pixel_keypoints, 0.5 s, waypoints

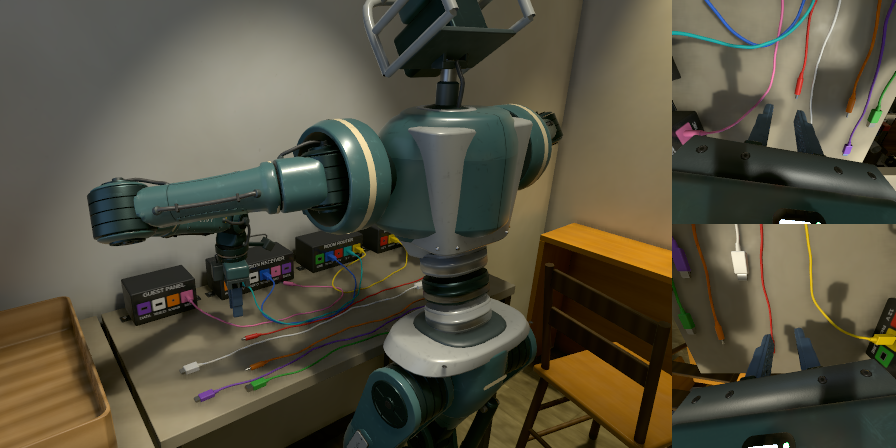R 270 66 1373, 0 94 34, -75 -23 62, 30. L -222 184 1043, -1 94 34, 38 32 -87, 30. Base. Camera 609, 1 -94 -34

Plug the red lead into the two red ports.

R606480497610541495597534500 L395562472403645475394629471 B499500500
